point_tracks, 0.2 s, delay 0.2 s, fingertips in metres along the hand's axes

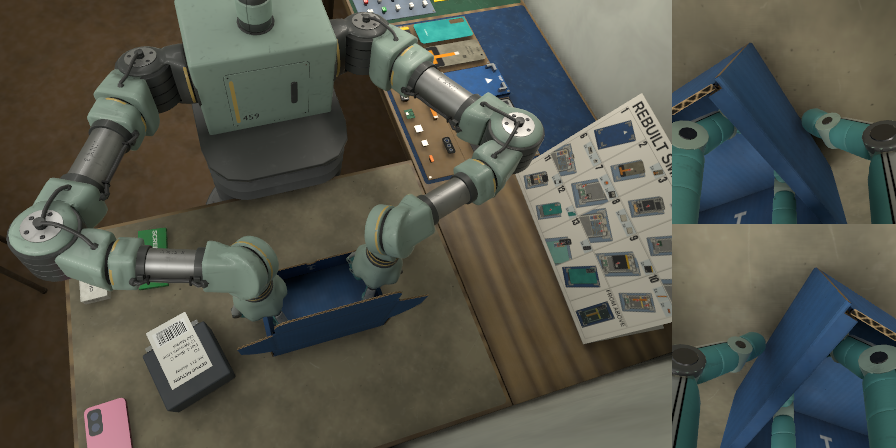R -135 171 887, 0 45 90, 96 -25 13, 32, tips 0 -24 147, 21 12 147, -21 12 147. L 68 122 925, -10 47 88, 95 -21 22, 33, tips 0 24 146, 21 -12 147, -21 -12 146. Base. Camera 1769, 7 -41 -91
0: (257.5, 290.5, 0.780)
1: (253.8, 313.0, 0.884)
2: (279.7, 305.7, 0.891)
3 thumb: (0.000, -0.024, 0.147)
4 index: (0.021, 0.012, 0.147)
5 middle: (-0.021, 0.012, 0.147)
10: (378.5, 258.9, 0.819)
11: (379.9, 279.3, 0.930)
12: (356.0, 285.5, 0.919)
13 thumb: (0.000, 0.024, 0.146)
14 index: (0.021, -0.012, 0.147)
15 middle: (-0.021, -0.012, 0.146)
base: (0.000, 0.000, 0.000)

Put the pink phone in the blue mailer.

0: (255.8, 286.6, 0.758)
1: (249.4, 311.0, 0.861)
2: (281.5, 302.0, 0.869)
3 thumb: (0.000, -0.033, 0.147)
4 index: (0.029, 0.017, 0.147)
5 middle: (-0.029, 0.017, 0.147)
10: (379.8, 256.4, 0.808)
11: (381.2, 277.4, 0.919)
12: (356.8, 283.7, 0.908)
15 middle: (-0.022, -0.012, 0.146)
